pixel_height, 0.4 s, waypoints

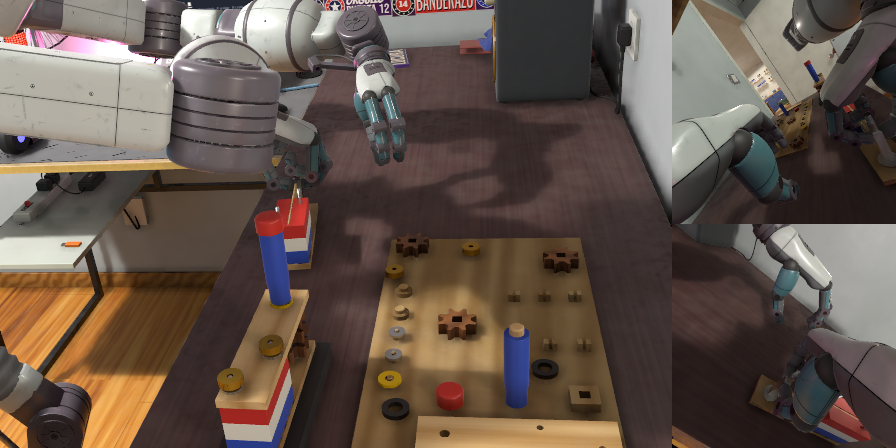R -119 581 1255, 4 100 -4, 99 -4 -10, 0, tips 25 42 133, 27 70 135, 9 56 79. L 30 535 1277, 8 90 -42, -17 43 89, 60, tips 21 -18 153, 30 -98 154, 6 -99 154. Base. Camera 634, -4 46 89, 100 10 0

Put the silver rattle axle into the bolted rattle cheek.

R298189054500500500507t500493500i499507500m500500501 L383152099500500500499t500500500i500500500m500500500 B500500500
